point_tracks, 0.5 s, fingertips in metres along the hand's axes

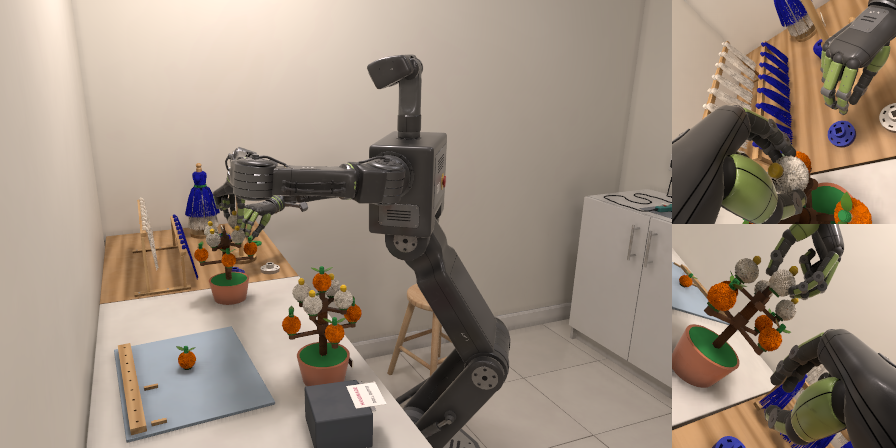R -285 35 1868, -42 88 -20, -41 -38 -83, 20, tips 15 29 124, 24 64 126, 7 65 125, -10 40 66, -22 39 60. L -302 -17 1702, 0 95 32, 61 26 -75, 32, tips 15 -21 124, 23 -67 125, 6 -69 125, -10 -43 56, -22 -42 51. Base. Camera 721, -1 -96 -29
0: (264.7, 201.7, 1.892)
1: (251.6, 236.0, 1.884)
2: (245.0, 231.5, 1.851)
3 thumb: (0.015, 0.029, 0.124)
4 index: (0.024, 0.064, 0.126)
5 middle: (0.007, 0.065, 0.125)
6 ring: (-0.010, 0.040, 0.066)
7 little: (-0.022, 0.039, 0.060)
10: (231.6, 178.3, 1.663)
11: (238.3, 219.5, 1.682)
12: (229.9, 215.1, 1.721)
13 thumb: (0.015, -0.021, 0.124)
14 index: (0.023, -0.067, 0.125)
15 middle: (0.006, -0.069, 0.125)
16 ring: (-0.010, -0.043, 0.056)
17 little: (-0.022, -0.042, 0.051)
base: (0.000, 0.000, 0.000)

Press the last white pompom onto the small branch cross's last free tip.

0: (264.7, 201.7, 1.891)
1: (251.6, 235.9, 1.884)
2: (245.1, 231.4, 1.851)
4 index: (0.024, 0.063, 0.125)
6 ring: (-0.010, 0.040, 0.065)
7 little: (-0.021, 0.039, 0.060)
10: (229.6, 181.5, 1.663)
11: (236.7, 221.7, 1.689)
12: (230.8, 218.8, 1.717)
13 thumb: (0.017, -0.042, 0.119)
14 index: (0.022, -0.057, 0.122)
15 middle: (0.006, -0.058, 0.121)
17 little: (-0.021, -0.041, 0.052)
